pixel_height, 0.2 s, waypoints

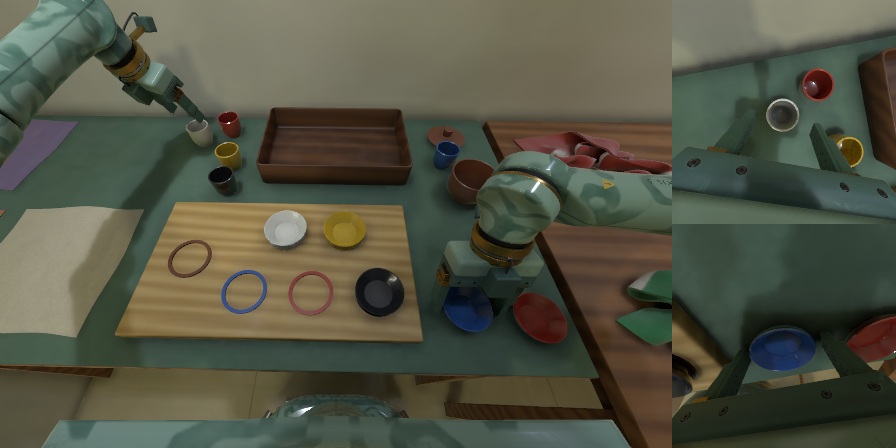R 213 421 122, -1 94 -35, 100 1 -1, 93. L -342 342 536, 16 93 34, 90 0 -43, 72. Base. Head 0 56. Camera 438, 0 83 56, 100 0 0

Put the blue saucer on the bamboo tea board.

R467306017501500501496 B500500500
